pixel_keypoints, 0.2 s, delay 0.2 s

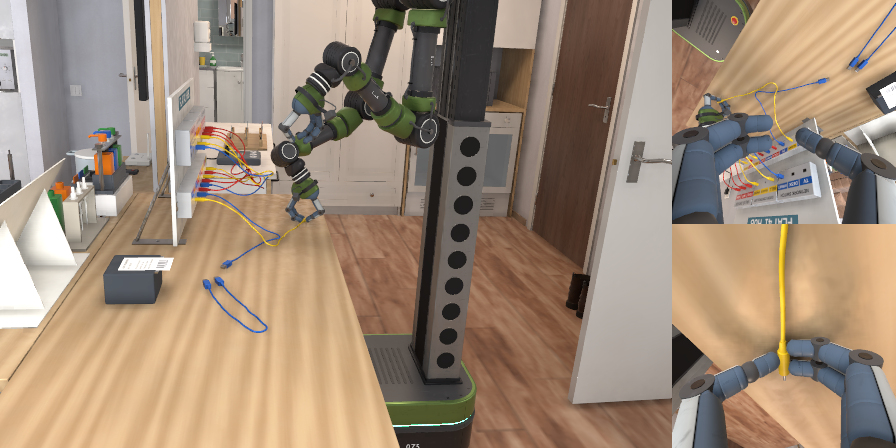R -104 -7 2014, -4 91 40, -96 -14 22, 7, tips 0 -13 128, 12 11 130, -12 11 131. L -100 -208 1558, -29 81 51, -69 20 -70, 22, tips 0 20 130, 12 -19 131, -12 -19 131. Base. Camera 1429, 5 -95 -31

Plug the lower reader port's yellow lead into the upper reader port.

R469440499471492500466490499t500503499i500497499m500497498 L473313500t500500500i500500499m500500501 B500500500
